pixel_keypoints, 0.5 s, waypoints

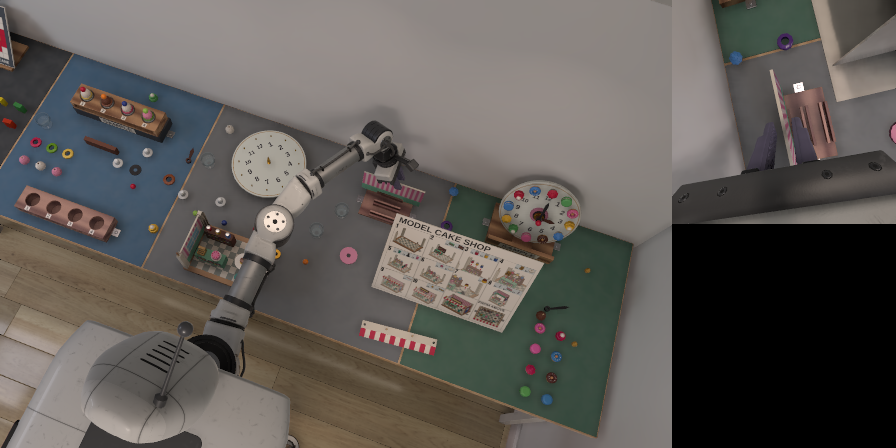R 183 -123 1675, 35 46 82, -35 87 -34, 21. Base. Camera 1643, 3 -35 -94

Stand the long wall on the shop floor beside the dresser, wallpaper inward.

R552408511
